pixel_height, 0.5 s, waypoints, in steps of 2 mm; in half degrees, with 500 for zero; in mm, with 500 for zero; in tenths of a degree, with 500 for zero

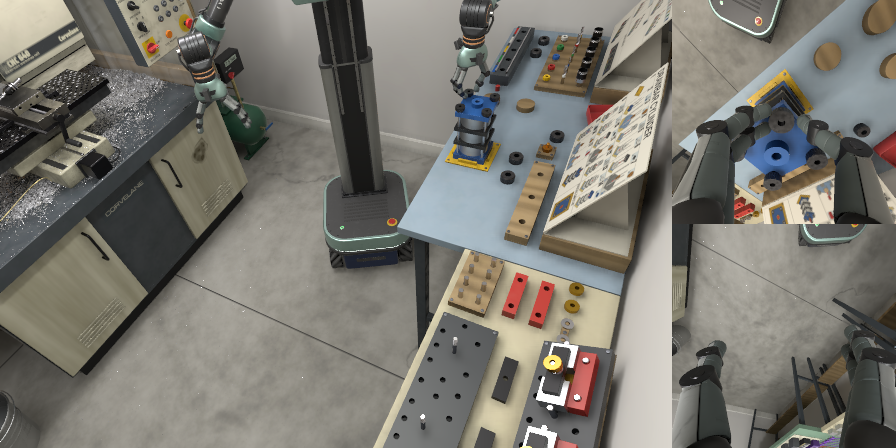R -456 768 1131, 2 99 -12, 100 -2 1, 126, tips 0 -75 146, 12 74 147, -12 74 147. L 285 819 1225, 0 100 0, 94 0 35, 28, tips 0 23 146, 12 -22 147, -12 -22 147. Base. Camera 1866, -11 74 66, 99 15 0

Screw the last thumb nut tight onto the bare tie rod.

R223124549 L468089523500371500499t500500500i500500500m500500500 B500500500
